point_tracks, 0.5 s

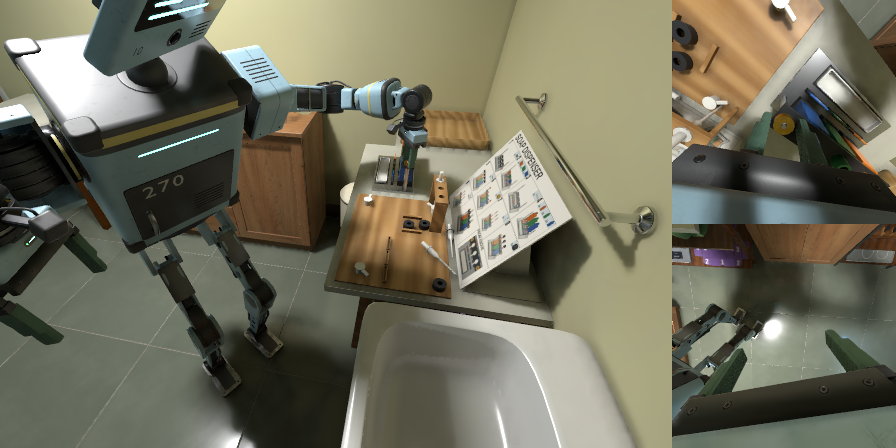R -369 103 445, 17 74 65, 8 64 -76, 110. L 247 -214 1073, 2 77 64, -27 -62 74, 35. Base. Camera 657, -1 -77 -64
0: (1.0, 235.1, 0.367)
1: (96.6, 262.1, 0.495)
2: (45.3, 338.4, 0.396)
10: (412.3, 126.5, 0.996)
11: (403.9, 156.6, 1.094)
12: (411.0, 164.2, 1.053)
base: (0.000, 0.000, 0.000)

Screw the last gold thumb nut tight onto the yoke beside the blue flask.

0: (1.5, 235.2, 0.368)
1: (96.8, 262.1, 0.495)
2: (45.7, 338.5, 0.396)
10: (412.1, 126.6, 0.997)
11: (407.8, 157.5, 1.089)
12: (406.9, 163.5, 1.058)
